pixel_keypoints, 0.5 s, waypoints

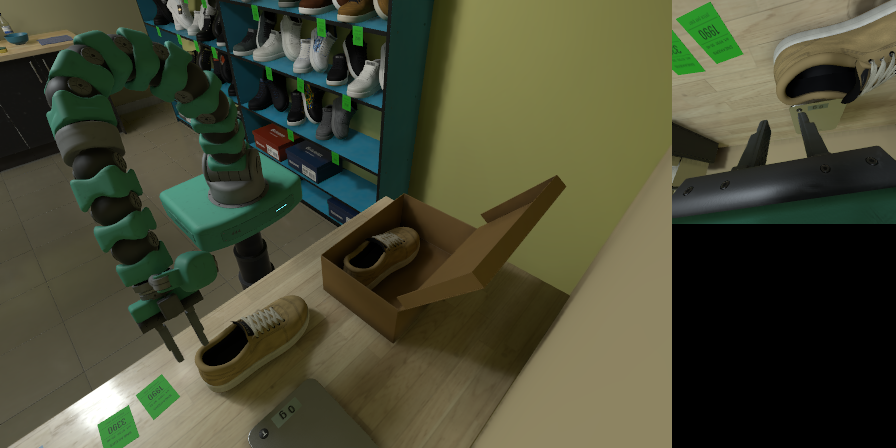R -274 231 657, 36 91 22, 72 -42 55, 38. Camera 750, -3 -75 -66

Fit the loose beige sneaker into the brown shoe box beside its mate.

R339636560353728558380699555
